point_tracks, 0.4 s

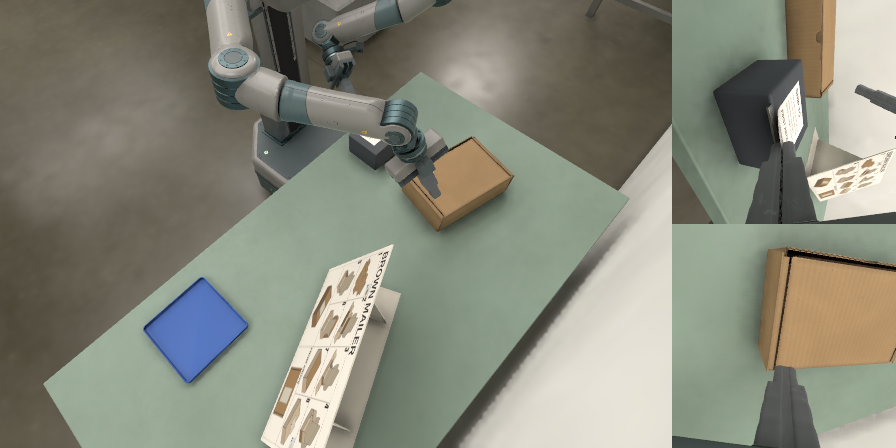R 238 -78 989, 46 46 76, 78 -62 -10, 0. L 61 -320 1197, 35 93 -8, 25 -17 -95, 0. Base. Camera 1000, -5 -47 -88
0: (418.2, 162.5, 0.898)
1: (430.0, 193.3, 0.990)
2: (436.6, 188.1, 0.988)
10: (341.6, 76.4, 1.206)
11: (357.0, 112.1, 1.188)
12: (354.9, 115.1, 1.207)
base: (0.000, 0.000, 0.000)

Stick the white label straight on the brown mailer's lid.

0: (418.3, 162.4, 0.897)
1: (430.1, 193.3, 0.990)
2: (436.7, 188.1, 0.988)
10: (350.5, 64.7, 1.136)
11: (366.9, 102.5, 1.118)
12: (364.6, 105.7, 1.137)
base: (0.000, 0.000, 0.001)
